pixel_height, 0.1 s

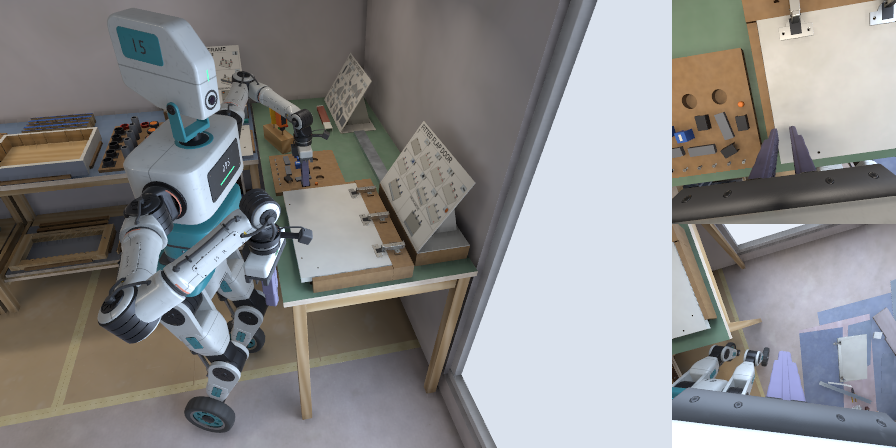R -139 748 632, 0 100 0, -19 0 -98, 0. L -112 936 1389, 1 100 0, 21 0 -98, 21. Base. Camera 1028, 1 64 77, 100 -1 0

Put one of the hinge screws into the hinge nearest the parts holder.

R271298279500500500500 L295176085501500500500 B500500500
